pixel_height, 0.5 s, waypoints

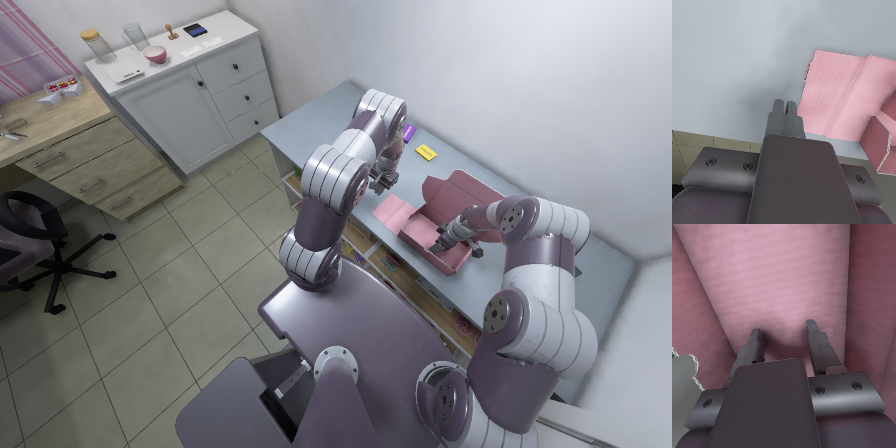R 382 782 307, -6 100 5, 71 0 71, 53. L 172 736 516, 1 100 0, 72 -1 -70, 4. Base. Camera 798, 0 89 45, 100 0 0

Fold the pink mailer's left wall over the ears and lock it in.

R436245005499500501501 L378195034500500500503
